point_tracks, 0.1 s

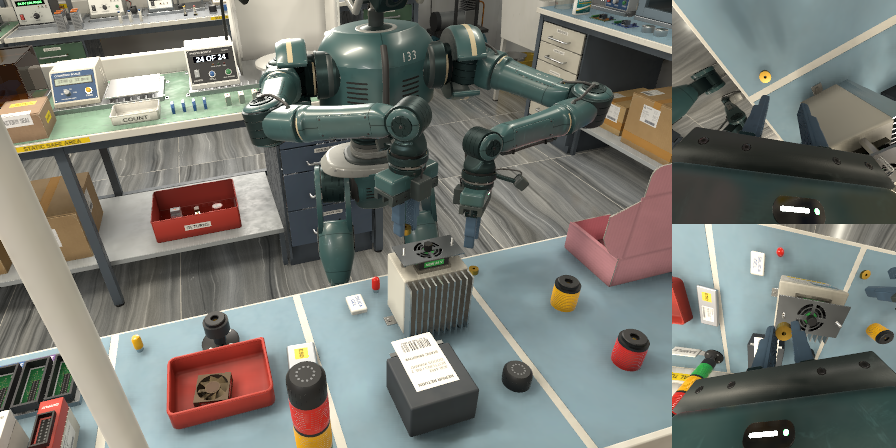R 127 4 923, 5 83 56, 79 -37 49, 21. L 295 29 1089, 1 91 42, -42 38 -82, 41. Base. Camera 756, -5 -83 -55
0: (406.2, 166.8, 0.856)
1: (396.2, 229.1, 0.913)
2: (412.1, 220.8, 0.933)
10: (476.6, 184.6, 1.039)
11: (467.7, 242.3, 1.064)
12: (473.3, 231.1, 1.114)
base: (0.000, 0.000, 0.000)

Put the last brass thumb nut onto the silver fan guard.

0: (405.9, 166.9, 0.856)
1: (400.0, 227.0, 0.918)
2: (407.9, 223.0, 0.928)
10: (478.8, 200.4, 1.059)
11: (474.6, 255.3, 1.095)
12: (471.8, 240.2, 1.147)
